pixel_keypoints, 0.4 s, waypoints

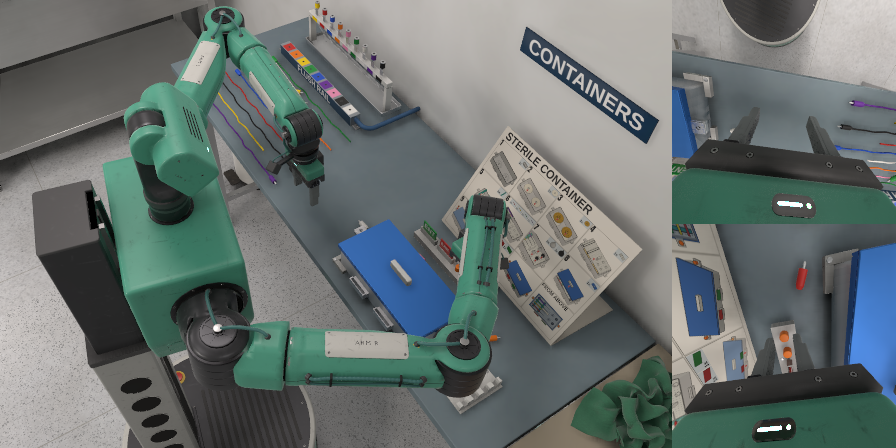R 313 109 1484, 0 63 77, -85 41 -33, 27. L -75 -83 1576, 0 63 77, -52 -66 54, 70. Base. Camera 1274, 0 -63 -77

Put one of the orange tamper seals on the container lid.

R638530511637569510622582510 L468398500460432500478466500 B500500500
